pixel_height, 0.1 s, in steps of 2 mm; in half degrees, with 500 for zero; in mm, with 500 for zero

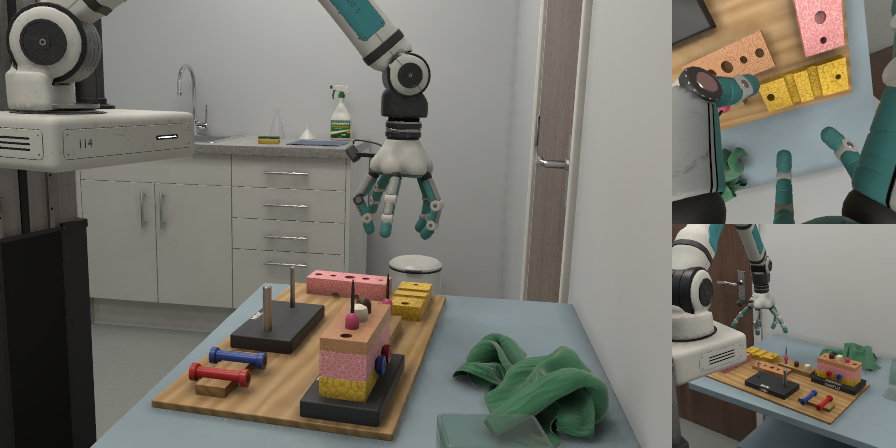R 111 231 1180, -1 100 -1, 100 1 4, 82, tips 0 -49 147, 110 -36 130, 29 40 147, -29 40 147, -110 -36 130. Camera 1170, 0 19 98, 100 -2 0

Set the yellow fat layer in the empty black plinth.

R407253444500526499499t500500501i502499498m500500500r500500500l498499498
